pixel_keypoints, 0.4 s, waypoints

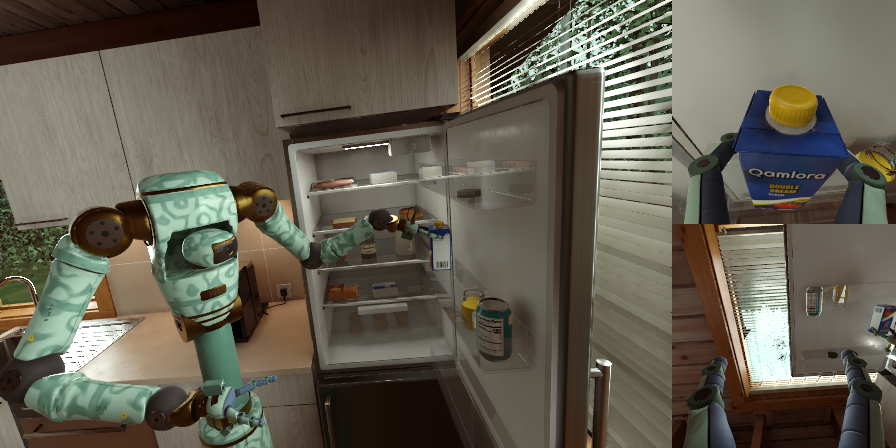R -118 296 531, 99 -11 -4, 2 -20 98, 83, tips 0 -50 96, 0 49 97. L 294 30 900, 96 25 -10, -15 21 -97, 48, tips 0 32 96, 0 -27 97. Camera 1661, -12 -97 -20

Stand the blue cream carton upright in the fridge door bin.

R361768501t500500500i500500500 L567496561607513584603508565t500482497i500527492
